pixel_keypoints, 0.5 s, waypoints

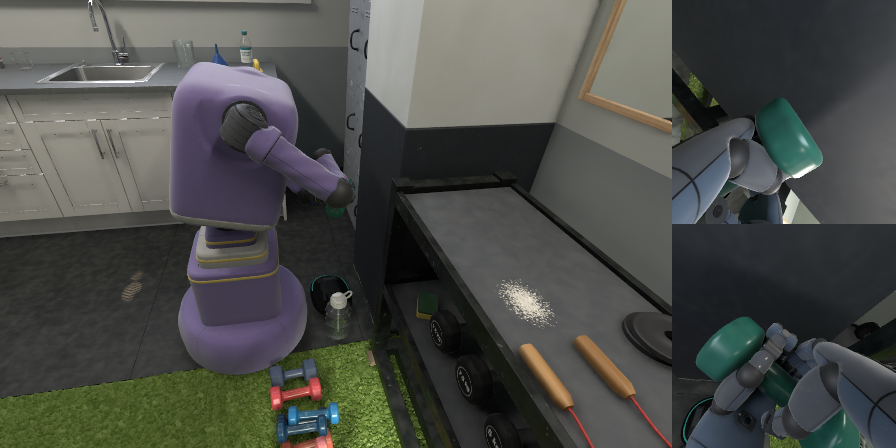R 16 -99 1431, -18 67 72, 93 35 -9, 44, tips 17 11 106, 26 70 106, 7 70 106. L 54 -151 1430, 61 -52 -60, -73 -67 -16, 0, tips 17 -40 103, 26 -43 105, 7 -43 105. Camera 1380, 2 -83 -56

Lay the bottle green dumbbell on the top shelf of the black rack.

R509428500497459499508465500t500507500i500492500m500492500 L495466497512438498514444498t504475485i500517489m500508496
